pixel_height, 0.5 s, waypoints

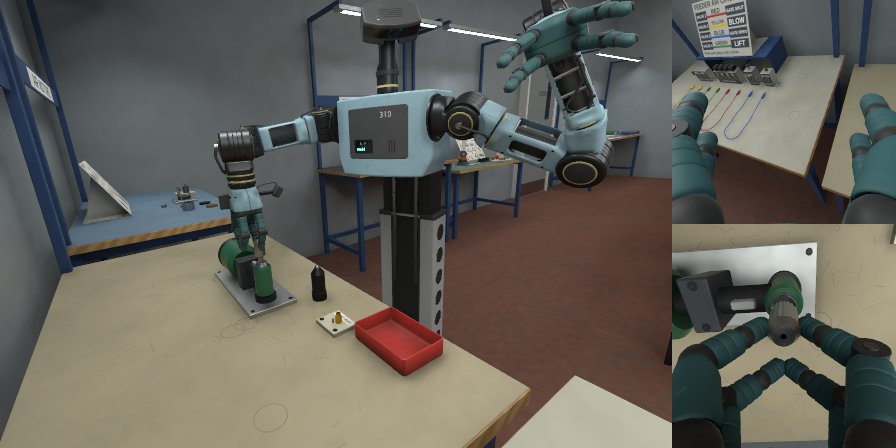R -212 240 715, 0 100 1, 51 0 -86, 17, tips 18 -17 131, 19 17 131, -19 6 127, -19 -5 127. L 308 -83 487, -41 34 -85, -81 29 51, 112, tips 19 66 131, 19 -66 131, -19 -66 131, -19 66 131. Base. Camera 399, -2 27 96, 100 6 0

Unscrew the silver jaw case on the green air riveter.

R258244159499353500485t500515494i500476490m500489494r500511494 L559051482500500500500 B500500500
